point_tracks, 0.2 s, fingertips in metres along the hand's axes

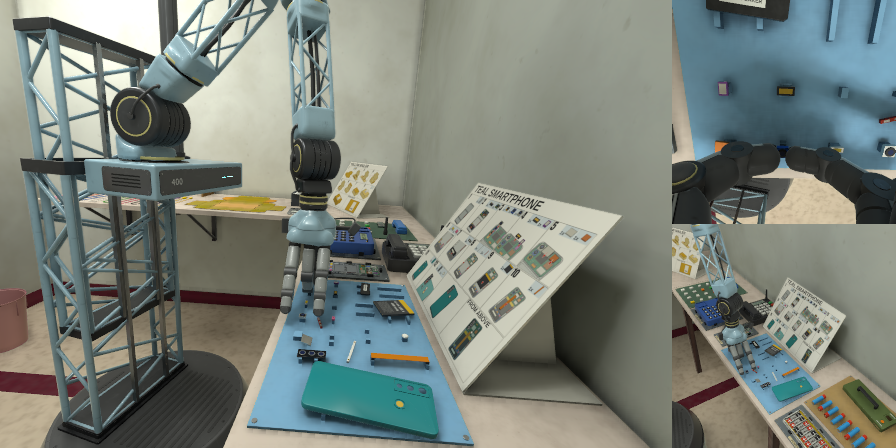R -58 139 692, -6 98 19, -4 19 -98, 4, tips 0 -16 158, 30 117 163, 0 11 160, -30 119 162. Camera 314, 6 -97 -22
0: (311.2, 233.2, 0.669)
1: (309.6, 283.8, 0.704)
2: (308.2, 288.0, 0.680)
3 thumb: (0.000, -0.016, 0.158)
4 index: (0.030, 0.117, 0.163)
5 middle: (0.000, 0.011, 0.160)
6 ring: (-0.030, 0.119, 0.162)

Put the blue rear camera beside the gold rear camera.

0: (317.6, 225.2, 0.681)
1: (315.6, 275.5, 0.715)
2: (314.6, 278.9, 0.694)
3 thumb: (0.000, -0.015, 0.157)
4 index: (0.030, 0.118, 0.163)
5 middle: (0.000, 0.010, 0.159)
6 ring: (-0.030, 0.117, 0.163)
